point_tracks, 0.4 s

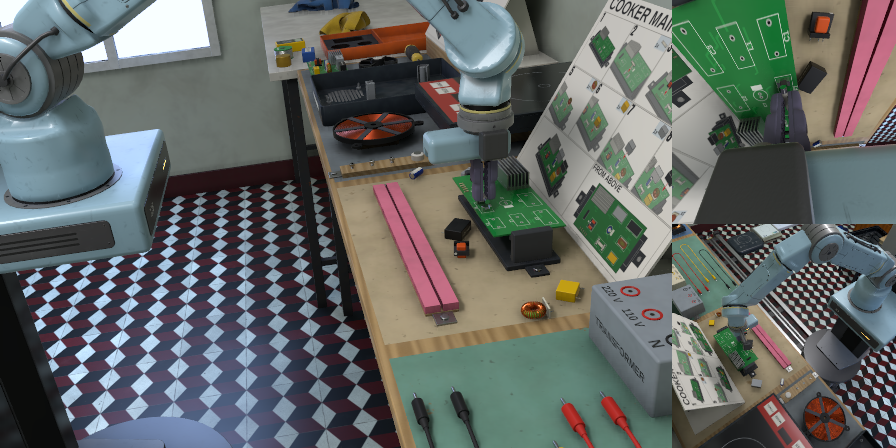R 199 -46 934, 10 89 45, -99 14 -6, 5. Camera 469, -10 -89 -45
0: (484.2, 101.7, 0.880)
1: (493.6, 187.5, 0.935)
2: (475.5, 190.1, 0.933)

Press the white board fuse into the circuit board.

0: (484.0, 106.1, 0.883)
1: (491.7, 191.7, 0.937)
2: (477.1, 193.8, 0.936)
